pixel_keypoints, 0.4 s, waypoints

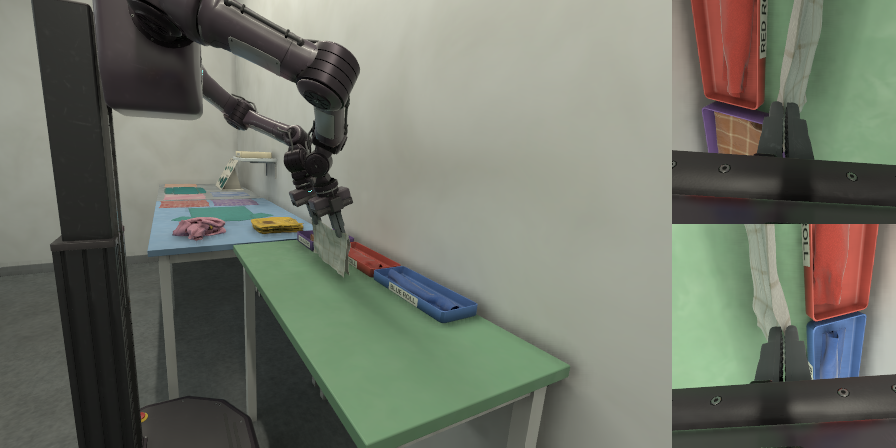R 12 24 990, 28 90 34, 86 -39 32, 2. L -63 -13 1151, 29 90 34, -86 39 -32, 2. Base. Camera 365, 3 -98 -21

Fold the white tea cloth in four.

R493453502504512505508509502 L471443503481494505484491502 B500500500
